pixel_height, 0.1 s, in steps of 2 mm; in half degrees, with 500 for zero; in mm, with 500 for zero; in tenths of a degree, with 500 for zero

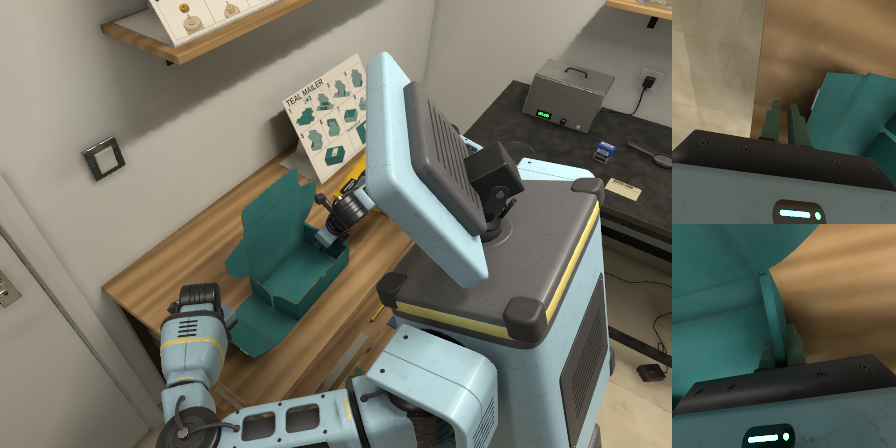R -39 973 873, -39 88 27, 57 -1 82, 9. L -266 968 527, 0 100 1, 57 -1 82, 12. Base. Camera 1802, 1 72 70, 100 -1 0

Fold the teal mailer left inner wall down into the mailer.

R319243412499500499496 L222346418500500500500 B500500500
